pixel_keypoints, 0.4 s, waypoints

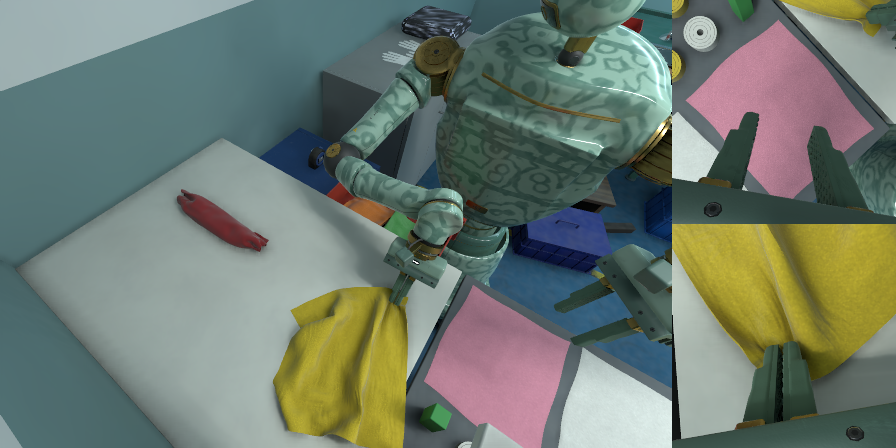R 129 157 649, -31 85 42, -85 -44 29, 2. L 347 143 441, -45 60 67, 0 -74 67, 40. Base. Camera 1405, 4 -61 -79

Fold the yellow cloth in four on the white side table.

R584536507566609506554599509 L833588498725617500747676500 B500500500
